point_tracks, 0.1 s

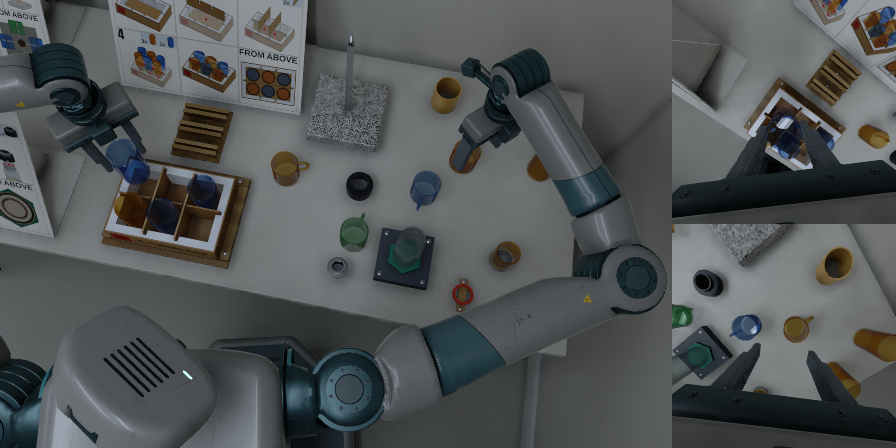R 279 -142 1124, -2 33 94, 83 -52 20, 82. L -394 -127 1054, -1 32 95, 83 -52 19, 57. Base. Camera 1150, 1 -32 -95
0: (493.7, 120.9, 1.011)
1: (456.0, 164.0, 1.114)
2: (496.7, 138.5, 1.134)
10: (97.1, 122.2, 0.940)
11: (140.7, 143.9, 1.061)
12: (103.4, 164.5, 1.046)
base: (0.000, 0.000, 0.000)

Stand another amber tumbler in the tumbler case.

0: (528.5, 118.5, 1.016)
1: (488.3, 161.5, 1.120)
2: (528.4, 135.9, 1.139)
10: (96.9, 122.0, 0.940)
11: (138.2, 145.0, 1.059)
12: (105.7, 163.0, 1.047)
